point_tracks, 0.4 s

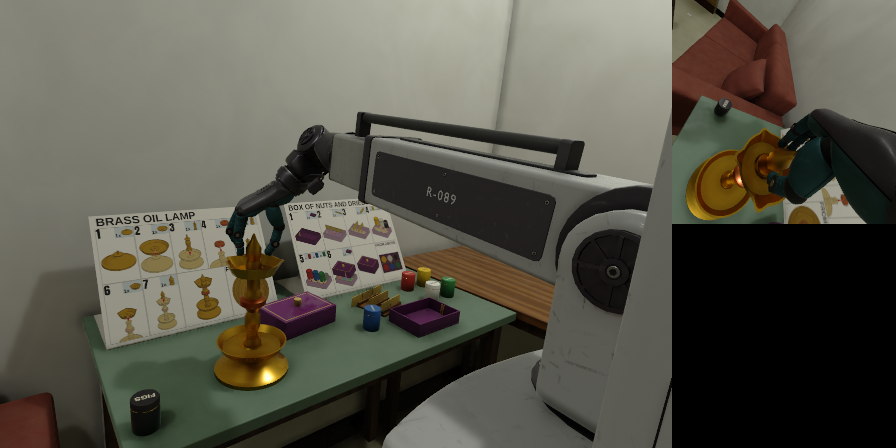R -158 47 795, -11 94 31, -98 -5 -21, 38, tips 15 21 122, 21 73 123, 3 74 123, -12 74 119, -28 76 108. Base. Camera 493, 6 -97 -22
0: (256.9, 187.1, 0.758)
1: (268.5, 248.0, 0.801)
2: (238.2, 246.8, 0.789)
3: (0.015, 0.021, 0.122)
4: (0.021, 0.073, 0.123)
5: (0.003, 0.074, 0.123)
6: (-0.012, 0.074, 0.119)
7: (-0.028, 0.076, 0.108)
base: (0.000, 0.000, 0.000)

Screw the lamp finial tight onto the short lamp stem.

0: (258.6, 187.2, 0.757)
1: (263.1, 243.4, 0.820)
2: (243.2, 251.0, 0.771)
3: (0.014, 0.021, 0.122)
5: (0.003, 0.074, 0.122)
6: (-0.012, 0.073, 0.119)
7: (-0.028, 0.075, 0.108)
